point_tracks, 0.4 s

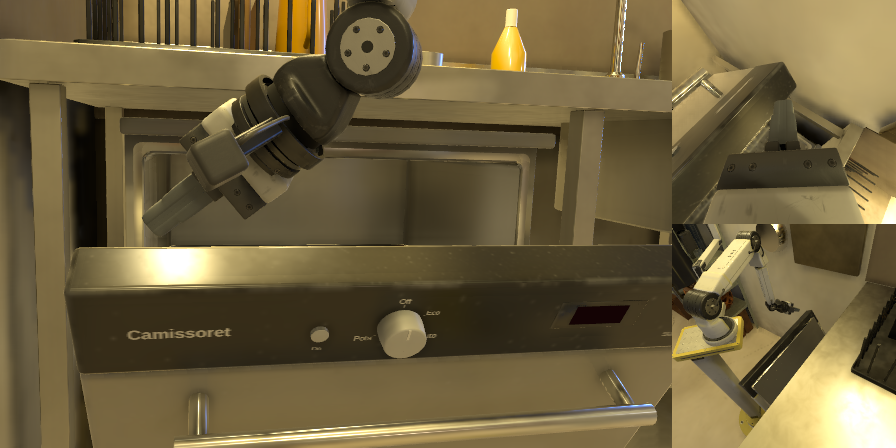R -124 -6 442, -79 55 27, -60 -76 -24, 0. Camera 829, 3 -99 -14
0: (291.7, 116.6, 0.409)
1: (173.0, 225.2, 0.444)
2: (154.4, 204.1, 0.440)

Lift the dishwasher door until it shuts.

0: (274.3, 210.4, 0.380)
1: (153.4, 323.5, 0.415)
2: (130.8, 305.7, 0.407)
